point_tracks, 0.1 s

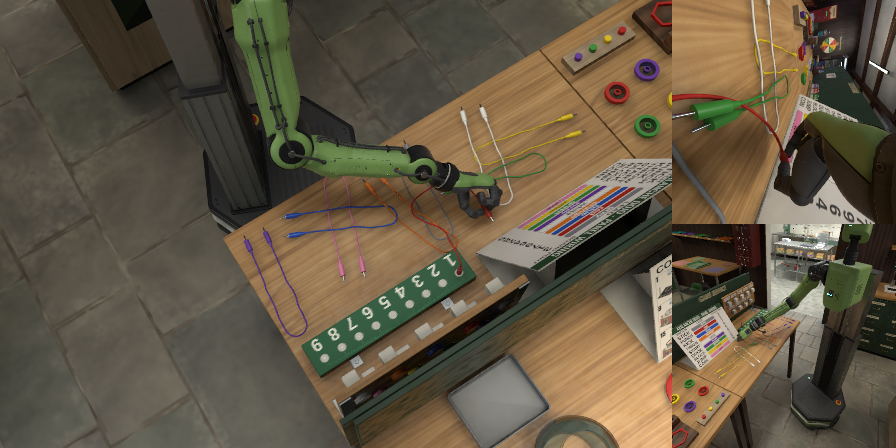R 344 -22 1765, 41 83 38, 86 -49 13, 1, tips 18 36 106, 18 59 107, 7 45 62, -10 43 56. Base. Camera 2512, -6 -36 -93
0: (468.4, 168.3, 1.719)
1: (483.1, 215.7, 1.763)
2: (490.8, 211.2, 1.766)
3: (0.018, 0.036, 0.106)
4: (0.018, 0.059, 0.107)
5: (0.007, 0.045, 0.062)
6: (-0.010, 0.043, 0.056)
base: (0.000, 0.000, 0.000)

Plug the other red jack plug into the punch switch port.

0: (468.4, 168.4, 1.717)
1: (483.2, 215.8, 1.761)
2: (490.6, 211.4, 1.764)
3: (0.019, 0.044, 0.101)
4: (0.019, 0.051, 0.103)
6: (-0.010, 0.043, 0.055)
